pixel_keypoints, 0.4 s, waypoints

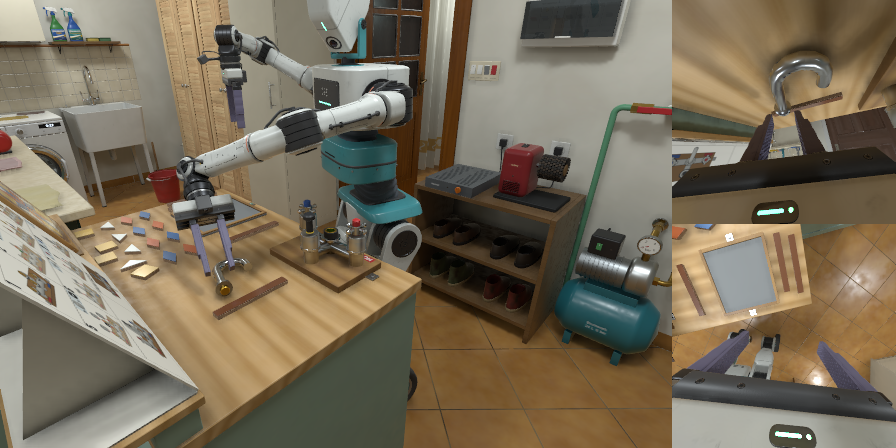R -333 -348 1284, 2 91 42, -39 -38 84, 128. L -253 92 822, 36 85 -38, 90 -20 39, 40. Base. Camera 481, -2 -91 -42

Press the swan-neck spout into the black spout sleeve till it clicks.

R397289500 L372502509398567509370578509 B500500500
